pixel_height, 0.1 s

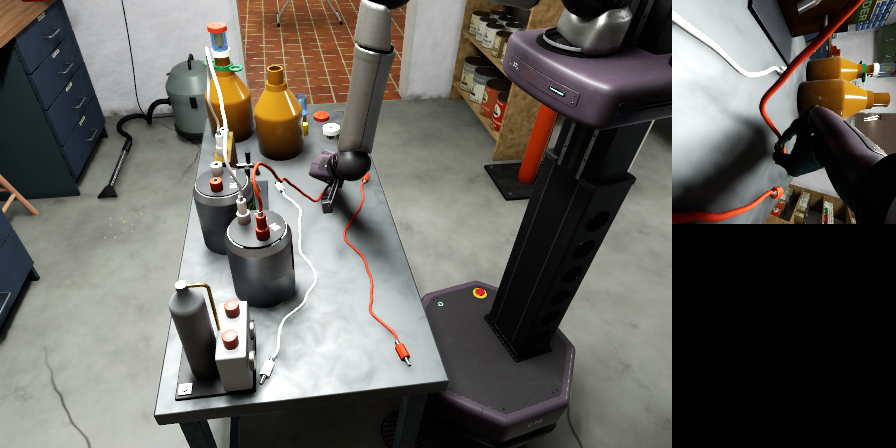R -3 700 978, 32 77 56, -86 -1 51, 4, tips 15 33 124, 16 59 125, 7 44 65, -10 41 57, -22 41 52. Base. Camera 726, 0 65 76, 100 0 0

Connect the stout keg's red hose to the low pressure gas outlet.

R336167080496500516496t504533484i507468483m500500498r499501498l500501498 B500500500
